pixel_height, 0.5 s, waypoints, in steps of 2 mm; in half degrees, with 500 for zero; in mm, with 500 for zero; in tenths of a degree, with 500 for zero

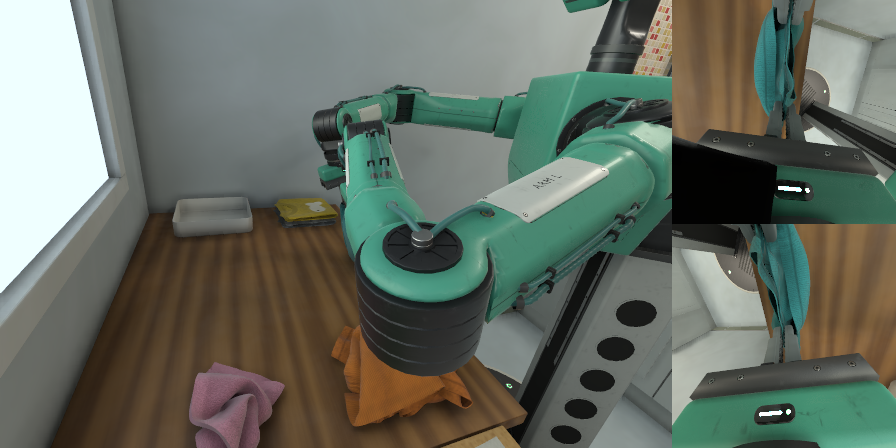R 63 291 758, 31 95 5, -89 30 -34, 5. L 105 289 650, 21 92 32, 92 -29 24, 7. Base. Camera 1227, 3 41 91, 100 -8 0

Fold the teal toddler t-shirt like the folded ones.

R329224447494500502498 L348245448493498502501 B500500500
